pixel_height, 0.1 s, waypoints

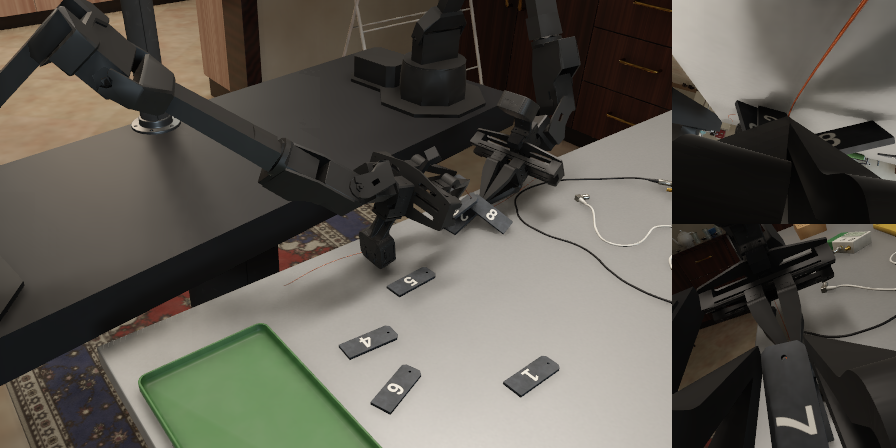R 169 448 802, 76 24 60, 60 8 -80, 24. L 224 509 850, -62 52 -59, 69 1 -72, 0. Camera 535, 0 54 84, 100 0 0

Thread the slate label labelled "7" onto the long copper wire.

R455181086500500500490 L482201026500501500501
